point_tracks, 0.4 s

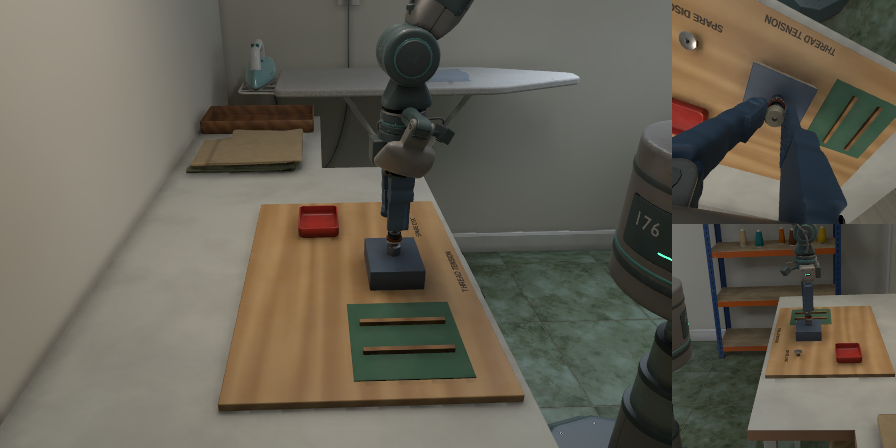R 94 -4 817, 0 90 44, 13 44 -89, 22. Camera 472, -1 -89 -45
0: (400.5, 145.5, 0.764)
1: (392.9, 214.6, 0.836)
2: (399.3, 226.5, 0.798)

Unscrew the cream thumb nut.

0: (404.9, 144.5, 0.769)
1: (394.2, 217.5, 0.827)
2: (406.1, 220.4, 0.818)
